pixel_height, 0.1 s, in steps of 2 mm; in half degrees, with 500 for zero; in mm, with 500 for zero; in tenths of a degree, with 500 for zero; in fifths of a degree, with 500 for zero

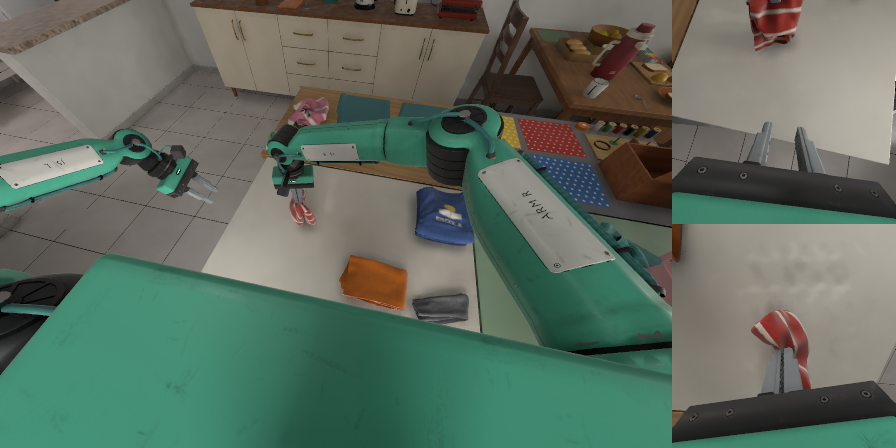R -119 566 448, -1 100 1, -100 -1 -6, 2. L -379 533 434, 51 86 3, -17 13 -98, 30. Base. Head 12 58. Camera 1502, 0 85 53, 100 0 0

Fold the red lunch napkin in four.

R294196479500504500498 L210194485500500500500 B500500500
